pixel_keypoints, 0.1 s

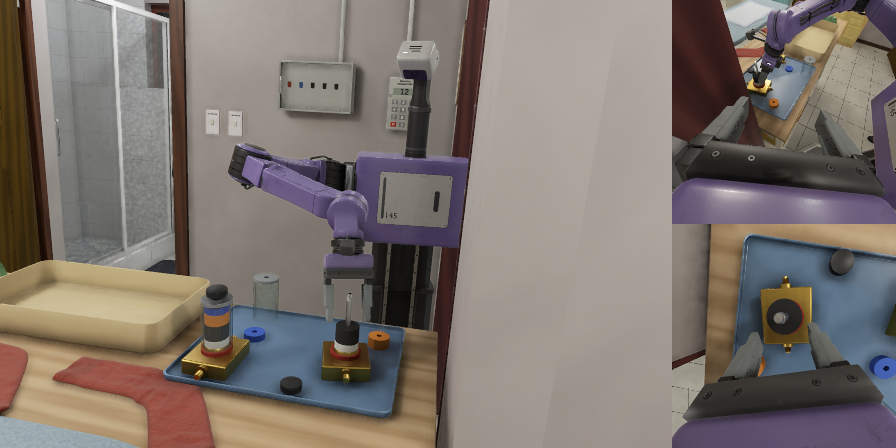R 24 184 992, 0 99 -11, -99 -2 -15, 64. L 335 -63 1099, -87 48 -9, -19 -16 97, 94. Base. Camera 521, 5 -97 -24

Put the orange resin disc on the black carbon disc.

R520543546540626549502629544 L693419501637453501661459501 B500500500
